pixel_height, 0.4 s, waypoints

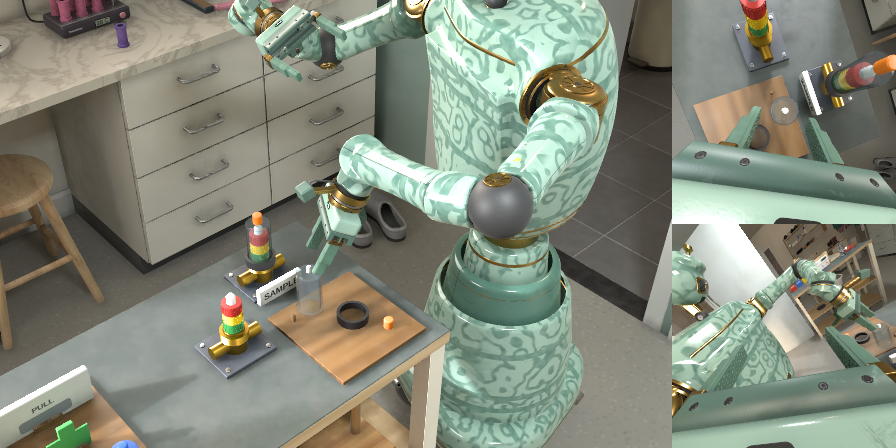R -39 778 1531, 67 7 -74, -70 40 -59, 110. L -41 1009 1215, -41 91 -7, -16 0 99, 63. Camera 1141, 0 61 79, 100 1 0

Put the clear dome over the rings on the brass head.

R317053364 L307283065501500500500
